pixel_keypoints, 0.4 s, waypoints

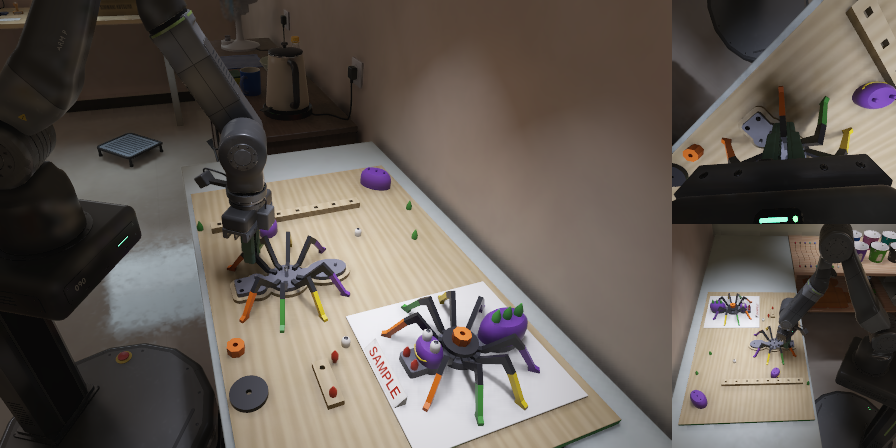R -162 59 841, -5 82 58, 28 -54 79, 7. Base. Camera 1399, 2 -82 -57

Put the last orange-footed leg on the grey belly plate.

R411466501410555494420536508 B500500500
